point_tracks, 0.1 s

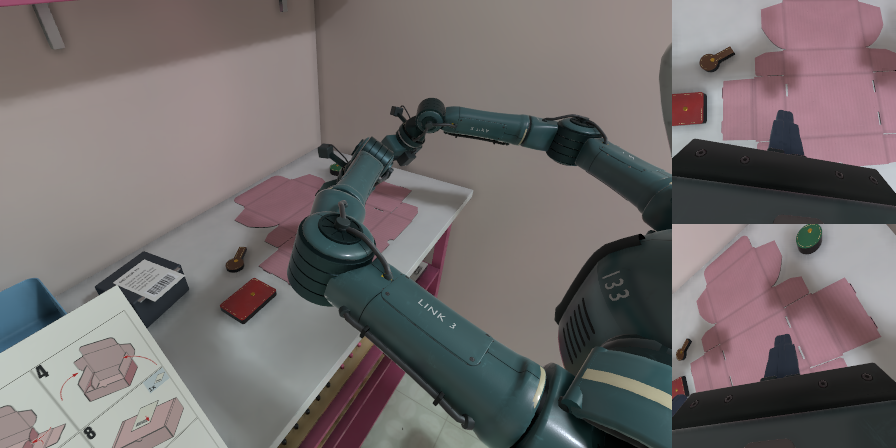R 110 -144 981, -49 48 72, 73 -22 65, 0. L -17 -23 824, -40 45 80, 77 -31 56, 0. Base. Camera 1359, -2 -81 -58
0: (404.6, 139.9, 0.894)
1: (373.6, 169.4, 0.974)
2: (378.6, 168.5, 0.987)
10: (350.4, 183.8, 0.728)
11: (330.8, 211.3, 0.830)
12: (323.8, 213.9, 0.819)
base: (0.000, 0.000, 0.000)

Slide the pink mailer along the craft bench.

0: (402.9, 144.0, 0.908)
1: (372.7, 172.8, 0.989)
2: (377.6, 171.8, 1.002)
10: (345.8, 189.6, 0.738)
11: (326.7, 216.2, 0.839)
12: (319.7, 218.8, 0.828)
